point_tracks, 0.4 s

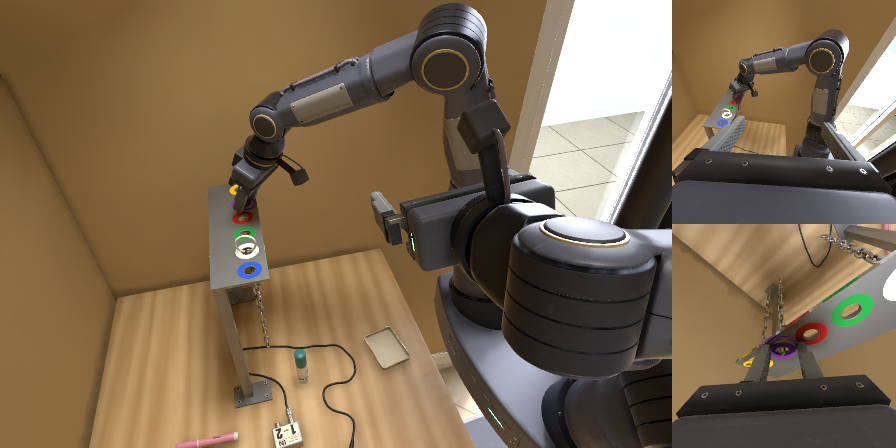R -187 -51 937, -37 60 71, -41 58 -70, 38. L 102 -34 459, -13 -33 94, 97 -23 5, 110. Base. Camera 1645, -4 -78 -63
0: (258.9, 157.8, 0.852)
1: (252.0, 191.0, 0.958)
2: (236.6, 206.3, 0.917)
10: (488.1, 230.0, 0.347)
11: (496.7, 174.8, 0.462)
12: (373.5, 204.4, 0.456)
base: (0.000, 0.000, 0.000)

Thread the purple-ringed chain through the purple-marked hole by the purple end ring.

0: (258.9, 157.8, 0.851)
1: (253.3, 189.7, 0.961)
2: (234.9, 207.8, 0.912)
10: (488.0, 230.0, 0.347)
11: (496.6, 174.8, 0.462)
12: (373.4, 204.4, 0.456)
